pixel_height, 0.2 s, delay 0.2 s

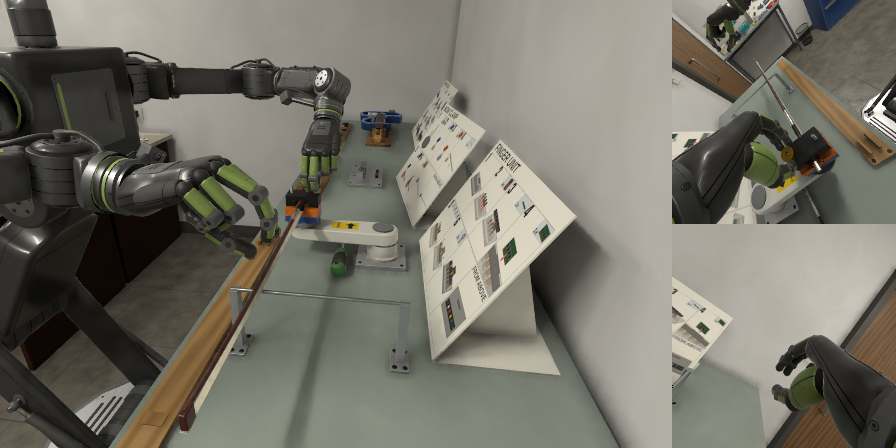R -82 198 390, 70 69 -18, 67 -73 -18, 20, tips 15 29 124, 23 64 125, 7 65 125, -10 40 66, -22 39 59. L -43 299 853, 0 100 0, 21 0 98, 23, tips 16 -29 123, 24 -66 125, 6 -67 125, -10 -42 56, -22 -42 51. Base. Camera 470, 1 42 91, 100 -1 0

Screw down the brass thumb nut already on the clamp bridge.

R256239270500500500500t500500500i500499500m500500500r500500500l500500500 L313184170499420500503t499502501i500499500m500500500r500501506l501502505 B500500500
